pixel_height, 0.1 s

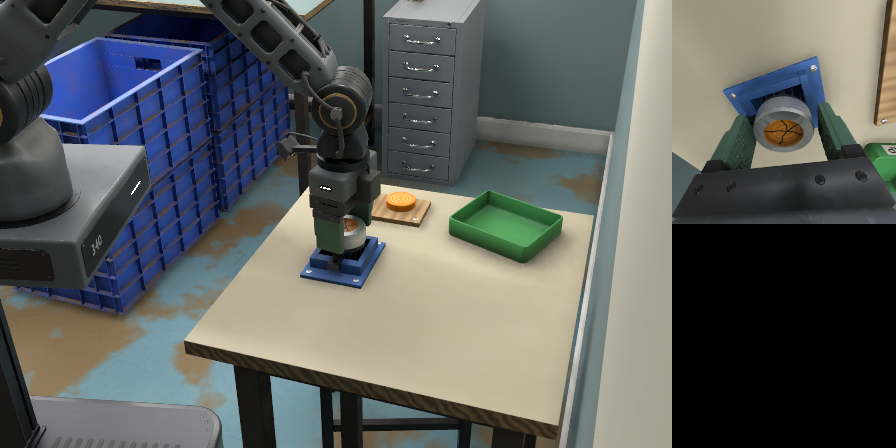R -2 572 938, 0 100 0, 48 0 88, 70. Base. Camera 623, -1 52 86, 100 2 0

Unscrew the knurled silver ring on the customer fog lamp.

R344227051500554500500 B500500500
